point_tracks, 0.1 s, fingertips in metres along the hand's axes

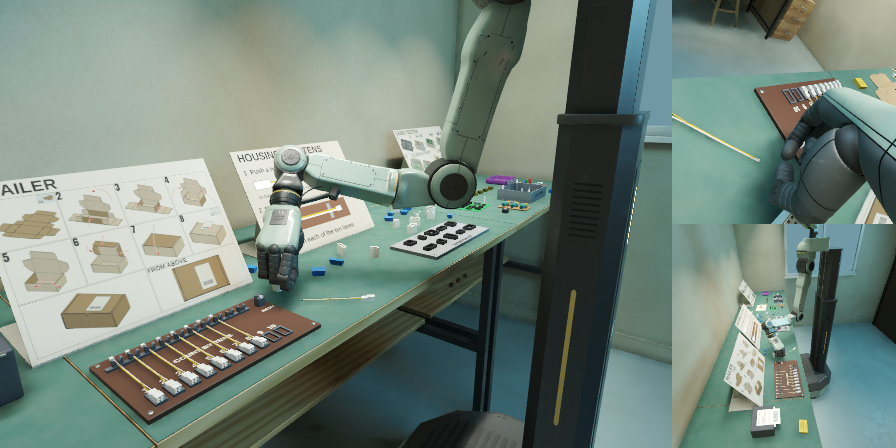R -94 128 876, 1 97 25, -15 24 -96, 0, tips 23 44 127, 24 69 130, 8 52 88, -13 49 79. Base. Camera 1157, -2 -96 -26
0: (285.4, 228.9, 0.846)
1: (289.2, 284.9, 0.885)
2: (286.6, 288.7, 0.866)
3 thumb: (0.023, 0.044, 0.127)
4 index: (0.024, 0.069, 0.130)
5 middle: (0.008, 0.052, 0.088)
6 ring: (-0.013, 0.049, 0.079)
base: (0.000, 0.000, 0.000)

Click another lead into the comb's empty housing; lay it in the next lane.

3 thumb: (0.023, 0.044, 0.129)
4 index: (0.025, 0.070, 0.131)
5 middle: (0.008, 0.052, 0.090)
base: (0.000, 0.000, -0.001)
